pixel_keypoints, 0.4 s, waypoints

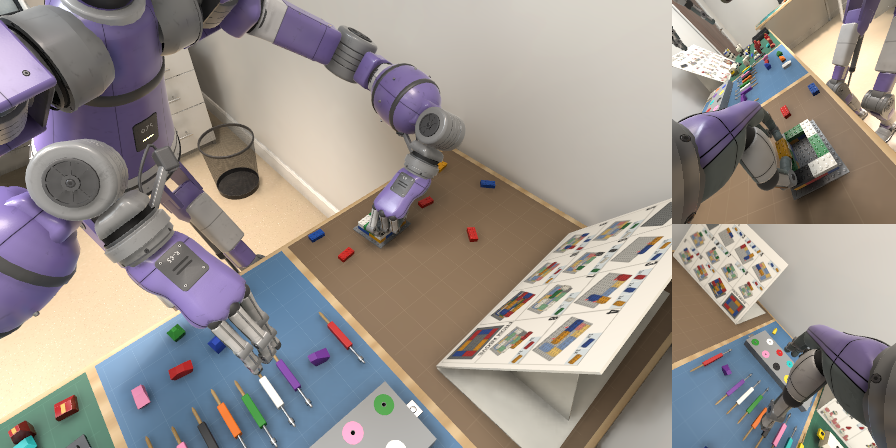R -124 116 479, 4 66 75, 85 37 -37, 96, tips 15 -12 123, 21 106 124, 4 106 125, -13 107 122. L 108 8 832, 4 66 75, 72 -53 44, 16, tips 17 -25 107, 17 -68 108, 7 -45 63, -10 -43 56. Base. Camera 655, -4 -66 -75

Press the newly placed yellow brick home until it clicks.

R366555500 L555442504556500502546512505t500501500i500499500m500500500r500501501 B500500500
